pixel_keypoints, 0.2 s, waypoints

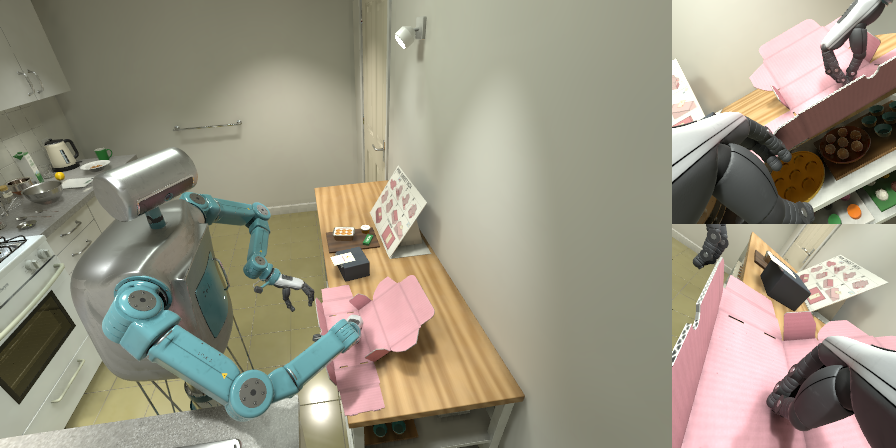R 59 380 1093, 9 76 64, 34 -63 70, 0, tips 13 47 122, 21 48 124, 5 48 123. L -129 300 1220, 28 91 30, -95 31 -4, 50, tips 15 -14 124, 21 -79 125, 4 -79 126. Base. Camera 911, -6 -85 -52

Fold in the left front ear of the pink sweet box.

R515644507515681502518669509t507533480i498477486m500489493 L459584500462629501477621501t500500500i500500500m500500500 B500500500
